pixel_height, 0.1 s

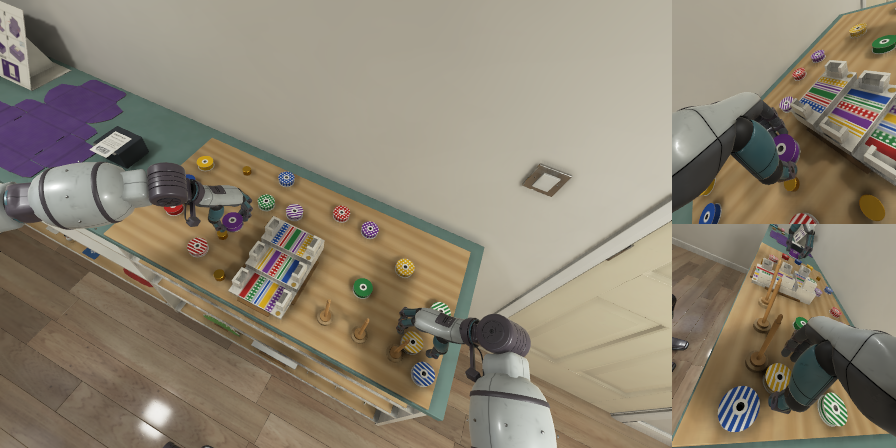R 316 881 236, -7 99 -8, -72 1 70, 73, tips 21 12 153, 30 105 155, 6 105 154. L -226 821 554, 0 100 0, -75 0 -66, 52, tips 22 -23 153, 30 -94 155, 6 -96 154. Base. Camera 944, 9 82 57, 99 -10 0

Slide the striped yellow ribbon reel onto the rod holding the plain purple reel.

R416339062500500500501t500500500i500500500m500500500 L245227142500505500485t501490498i500506499m500502499 B500500500
